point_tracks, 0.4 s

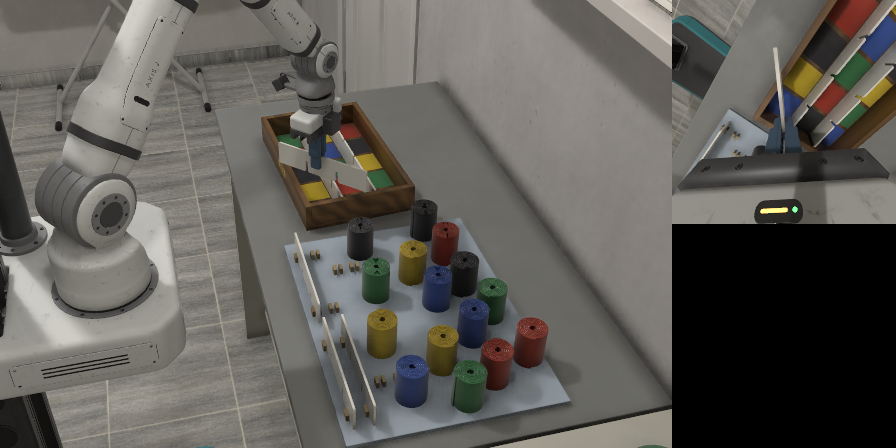R -35 -123 1656, 1 80 60, 54 -51 67, 3. Base. Camera 1804, -1 -80 -60
0: (315.3, 106.0, 1.584)
1: (313.6, 162.7, 1.648)
2: (320.1, 157.3, 1.663)
base: (0.000, 0.000, 0.000)

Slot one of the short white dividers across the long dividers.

0: (314.0, 83.8, 1.649)
1: (314.1, 139.1, 1.714)
2: (316.9, 134.1, 1.730)
